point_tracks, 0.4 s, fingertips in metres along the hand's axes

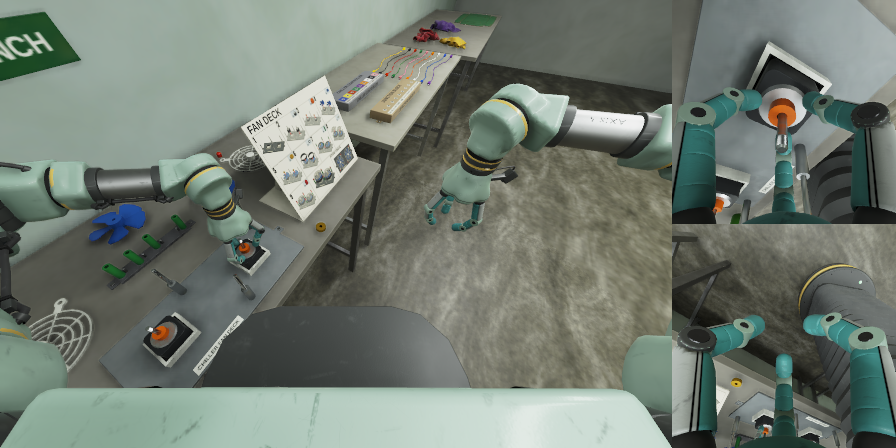R 260 -15 532, 0 62 79, -35 74 -58, 43, tips 0 -29 146, 26 15 146, -26 15 146. L -248 63 605, 0 62 79, 87 -39 31, 45, tips 0 28 146, 28 -16 146, -27 -16 146. Base. Head 0 52. Camera 585, 0 -62 -79
0: (468.1, 177.6, 0.438)
1: (445.1, 207.6, 0.550)
2: (443.4, 226.7, 0.514)
3 thumb: (0.000, -0.029, 0.146)
4 index: (0.026, 0.015, 0.146)
5 middle: (-0.026, 0.015, 0.146)
10: (226.5, 218.0, 0.511)
11: (255.1, 241.2, 0.615)
12: (231.2, 251.4, 0.595)
13 thumb: (0.000, 0.028, 0.146)
14 index: (0.028, -0.016, 0.146)
15 middle: (-0.027, -0.016, 0.146)
base: (0.000, 0.000, 0.000)
head: (0.001, 0.902)

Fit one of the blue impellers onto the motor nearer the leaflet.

0: (468.1, 177.6, 0.437)
1: (445.1, 207.6, 0.550)
2: (443.4, 226.8, 0.514)
3 thumb: (0.000, -0.030, 0.146)
5 middle: (-0.026, 0.015, 0.147)
10: (216.1, 201.4, 0.469)
11: (251.5, 228.2, 0.575)
12: (219.9, 241.2, 0.551)
13 thumb: (0.000, 0.038, 0.146)
14 index: (0.033, -0.019, 0.146)
15 middle: (-0.033, -0.019, 0.146)
